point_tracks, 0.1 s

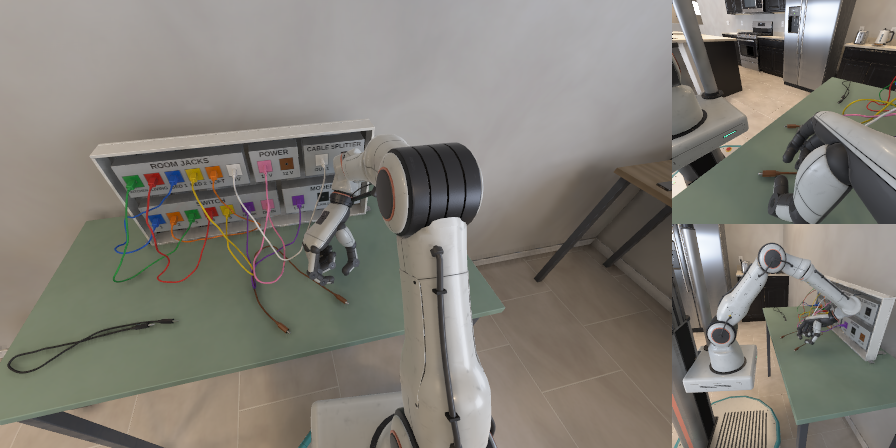R 8 143 725, 28 92 28, -85 37 -38, 12, tips 24 43 155, 25 90 157, 9 62 105, -14 57 94, -30 55 84. Base. Camera 660, 0 -72 -70
0: (324.8, 236.2, 0.691)
1: (343.1, 275.1, 0.731)
2: (332.8, 280.6, 0.719)
3: (0.024, 0.043, 0.155)
4: (0.025, 0.090, 0.157)
5: (0.009, 0.062, 0.105)
6: (-0.014, 0.057, 0.094)
7: (-0.030, 0.055, 0.084)
base: (0.000, 0.000, 0.000)

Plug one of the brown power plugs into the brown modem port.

0: (325.0, 238.4, 0.690)
1: (343.2, 277.2, 0.730)
2: (332.9, 282.8, 0.718)
7: (-0.030, 0.056, 0.084)
